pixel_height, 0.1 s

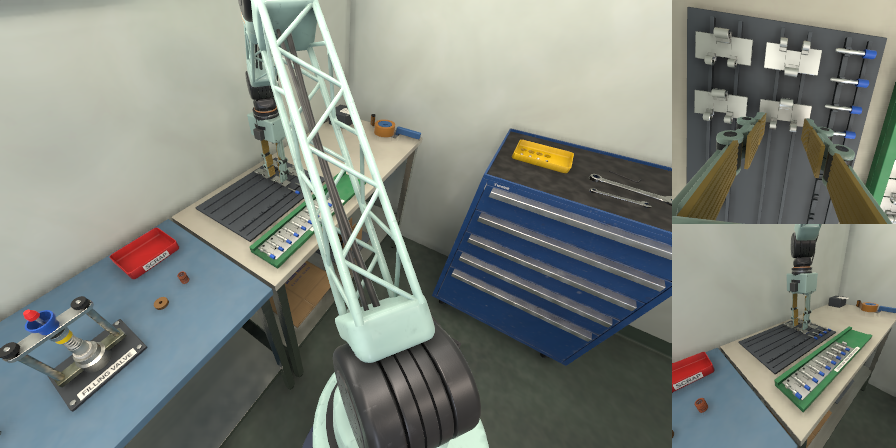R -238 658 973, 0 100 0, 82 0 -57, 55. Camera 726, 0 70 72, 100 0 0

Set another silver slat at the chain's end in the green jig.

R276174056501500500500
